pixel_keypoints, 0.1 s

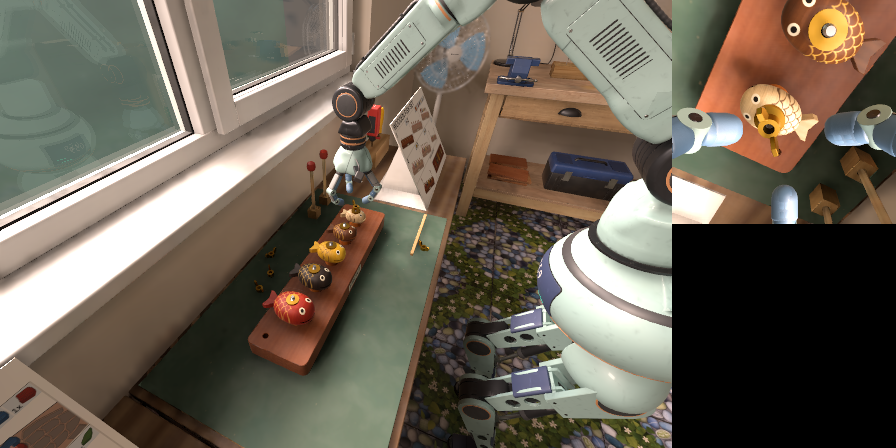R 42 -68 809, 2 78 62, -92 -24 32, 56, tips 0 -36 137, 31 18 137, -31 18 137. Base. Camera 592, -1 -78 -63

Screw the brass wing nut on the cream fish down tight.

R516397505529464503500454506t500494507i506504508m494503508 B500500500
